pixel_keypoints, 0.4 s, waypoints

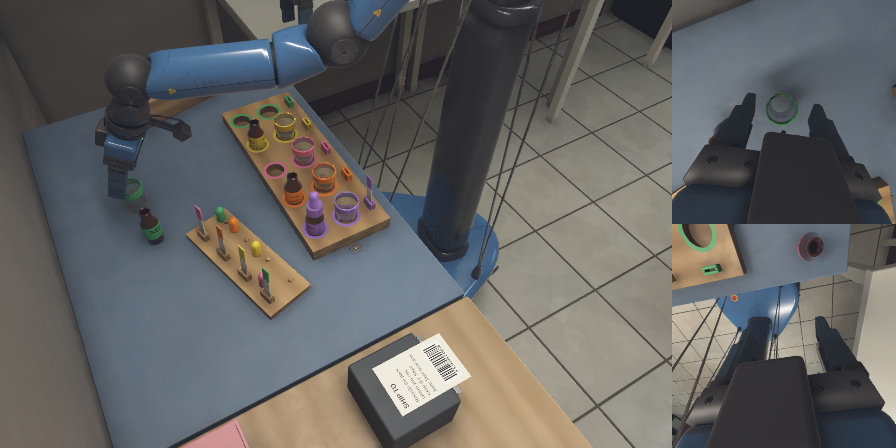R -86 -437 1197, 0 64 77, -49 -67 55, 75. L -385 -87 986, -34 59 73, 1 -78 63, 68. Base. Camera 792, 0 -63 -77

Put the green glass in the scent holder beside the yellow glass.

R457131500 L299386539300428534288479535 B500500500
